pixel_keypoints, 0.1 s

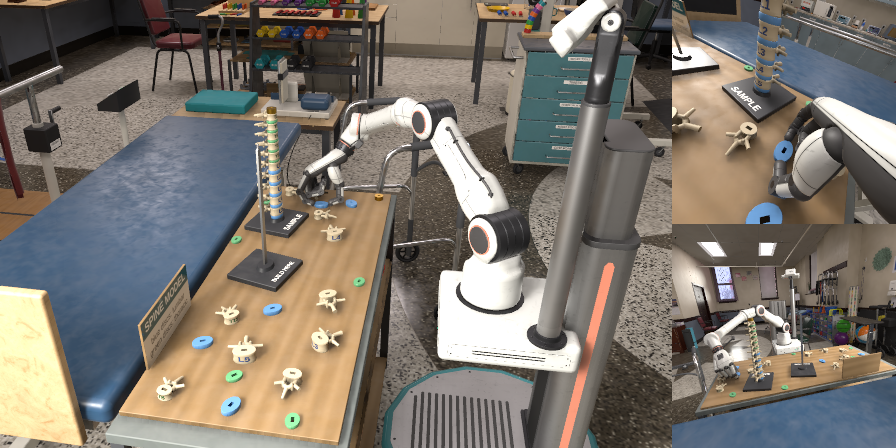R -49 -57 1977, 1 99 14, -100 2 -4, 24, tips 24 34 155, 24 96 156, 9 62 97, -13 57 86, -29 57 78. Base. Camera 903, 0 -88 -48

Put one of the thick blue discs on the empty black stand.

R484418500489472500480473500t501507498i501493499m500500496r499501496l500501497 B500500500
